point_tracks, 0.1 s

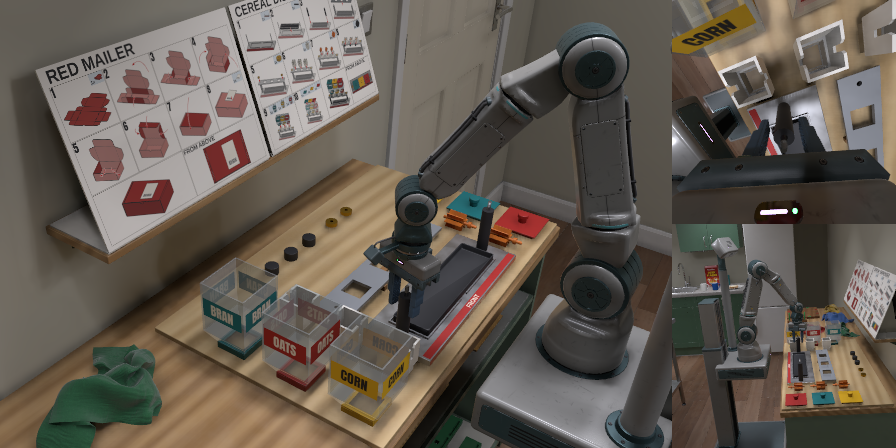R 127 148 1366, -4 84 54, -67 -42 62, 41. Base. Camera 967, 4 -84 -54
0: (409.2, 249.7, 1.301)
1: (415.2, 310.9, 1.347)
2: (391.4, 294.7, 1.385)
base: (0.000, 0.000, 0.000)

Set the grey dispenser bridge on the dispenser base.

0: (410.7, 235.1, 1.285)
1: (416.8, 297.6, 1.330)
2: (392.7, 281.6, 1.368)
